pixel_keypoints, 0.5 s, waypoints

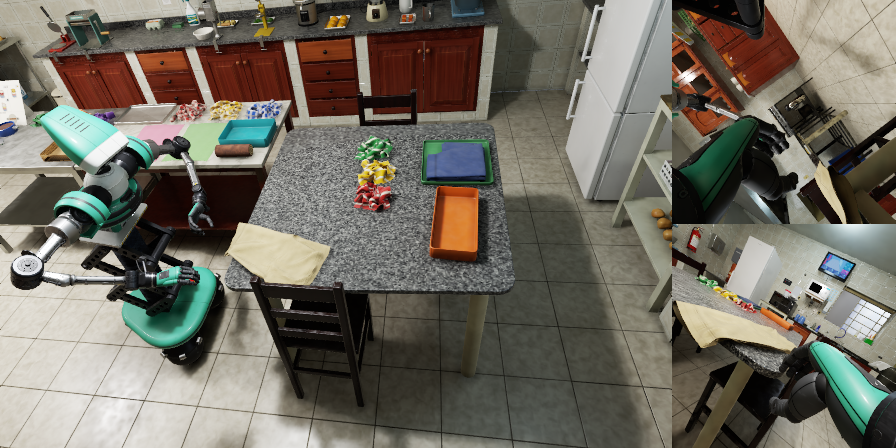R -579 224 1758, 62 39 68, 76 -54 -38, 40, tips 15 20 125, 21 74 125, 4 75 125, -13 75 122, -28 76 110. L -598 24 2016, 71 54 -45, 69 -64 33, 37, tips 15 -21 124, 21 -73 125, 4 -73 125, -13 -73 122, -27 -75 109. Base. Camera 2109, -13 -73 -68

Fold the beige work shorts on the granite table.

R334566529358581527365568519t500496500i500504500m500502500r500503500l500504500 L360484503382498511369508499t500500500i500500500m500500500r500500500l500500500 B500500500
